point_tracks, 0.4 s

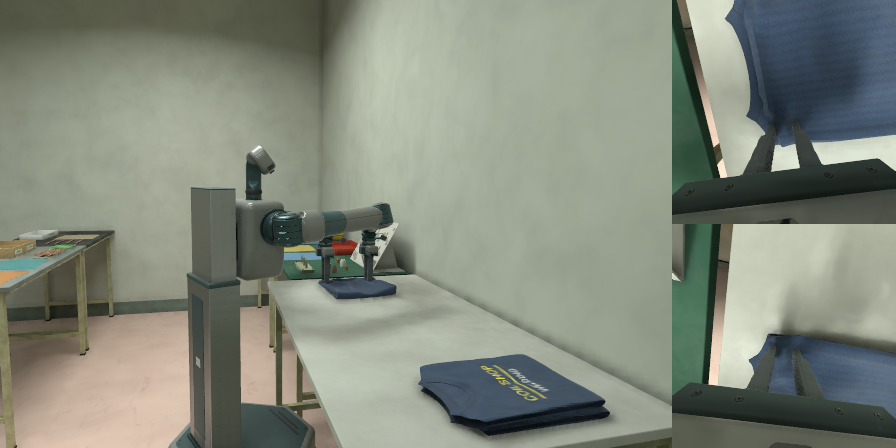R 158 265 2231, -1 99 11, 31 11 -94, 30. L -50 270 2165, 0 99 11, 30 10 -95, 31. Base. Camera 520, 1 -99 -11
0: (367.6, 252.9, 2.218)
1: (365.3, 276.0, 2.254)
2: (369.2, 278.2, 2.207)
10: (324.6, 254.8, 2.152)
11: (326.1, 280.9, 2.141)
12: (323.1, 278.5, 2.189)
base: (0.000, 0.000, 0.000)

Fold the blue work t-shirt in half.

0: (368.2, 253.7, 2.212)
1: (366.1, 277.0, 2.245)
2: (369.4, 278.9, 2.205)
10: (324.8, 255.6, 2.147)
11: (326.1, 281.6, 2.139)
12: (323.5, 279.6, 2.179)
